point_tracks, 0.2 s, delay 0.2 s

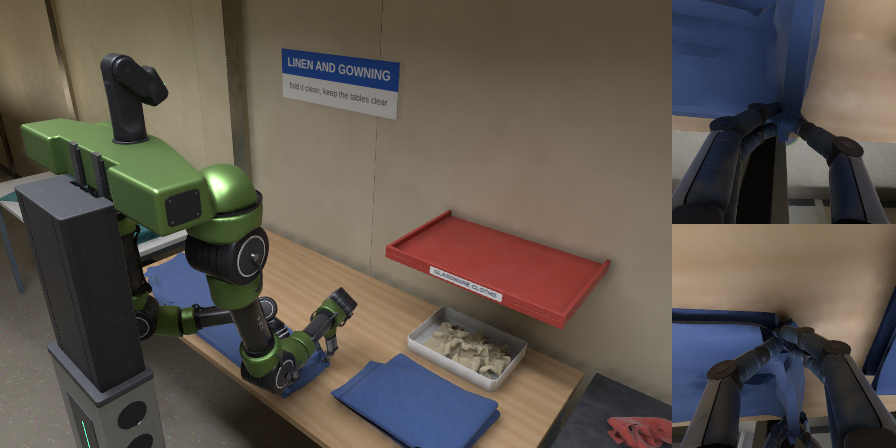R -39 416 1607, 0 91 42, 75 28 -60, 0, tips 0 -9 143, 12 4 147, -12 9 146. L -151 467 1495, 0 91 42, 74 28 -61, 1, tips 0 10 142, 12 -8 145, -12 -9 144. Base. Camera 1107, 1 -90 -43
0: (322.4, 322.3, 1.557)
1: (320.4, 352.0, 1.613)
2: (325.0, 354.8, 1.601)
3: (0.000, -0.009, 0.143)
4: (0.012, 0.004, 0.147)
5: (-0.012, 0.009, 0.146)
10: (282.3, 347.6, 1.445)
11: (286.6, 381.8, 1.489)
12: (281.8, 378.5, 1.502)
13: (0.000, 0.010, 0.142)
14: (0.012, -0.008, 0.145)
15: (-0.012, -0.009, 0.144)
base: (0.000, 0.000, 0.000)

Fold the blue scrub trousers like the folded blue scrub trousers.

0: (313.5, 306.1, 1.563)
1: (313.0, 337.0, 1.616)
2: (317.5, 339.4, 1.603)
3: (0.000, 0.015, 0.130)
4: (0.012, -0.017, 0.135)
5: (-0.012, -0.011, 0.136)
10: (273.2, 330.4, 1.450)
11: (278.6, 365.6, 1.490)
12: (274.0, 362.8, 1.503)
13: (0.000, -0.011, 0.131)
14: (0.012, 0.011, 0.136)
15: (-0.012, 0.007, 0.137)
